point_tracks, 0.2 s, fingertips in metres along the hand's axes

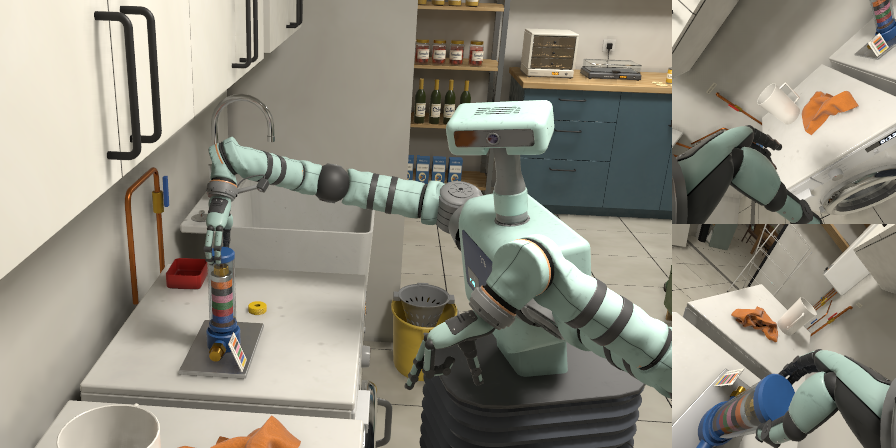R -238 61 1511, -2 93 36, -22 35 -91, 56, tips 10 4 104, 20 72 105, 5 72 106. L 151 219 1020, -2 93 36, 99 -3 16, 61, tips 13 10 103, 13 -89 104, 5 -37 63. Base. Camera 832, 2 -93 -36
0: (217.4, 197.7, 1.468)
1: (226.3, 245.6, 1.545)
2: (213.1, 259.8, 1.476)
3 thumb: (0.010, 0.004, 0.104)
4 index: (0.020, 0.072, 0.105)
5 middle: (0.005, 0.072, 0.106)
10: (450.0, 303.0, 0.978)
11: (470.8, 378.0, 1.027)
12: (415.0, 382.0, 1.014)
13 thumb: (0.013, 0.010, 0.103)
14 index: (0.013, -0.089, 0.104)
15 middle: (0.005, -0.037, 0.063)
base: (0.000, 0.000, 0.000)

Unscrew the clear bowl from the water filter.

0: (217.8, 197.5, 1.469)
1: (234.7, 246.8, 1.542)
2: (204.2, 258.3, 1.482)
3 thumb: (0.011, 0.001, 0.104)
4 index: (0.020, 0.077, 0.105)
5 middle: (0.005, 0.077, 0.106)
10: (450.1, 302.5, 0.978)
11: (470.9, 377.6, 1.027)
12: (415.3, 381.6, 1.014)
15 middle: (0.005, -0.037, 0.062)
